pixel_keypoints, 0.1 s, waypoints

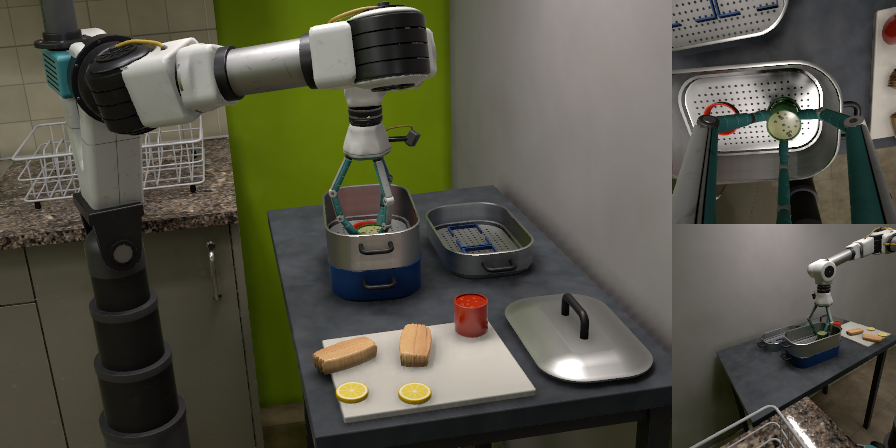R 65 10 1538, 6 93 37, -53 34 -78, 49, tips 0 -30 198, 26 15 198, -28 15 199. Base. Camera 1527, -7 -93 -37

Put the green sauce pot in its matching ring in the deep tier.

R530418501540503497526519505t500502499i495499499m503498499 B500500500
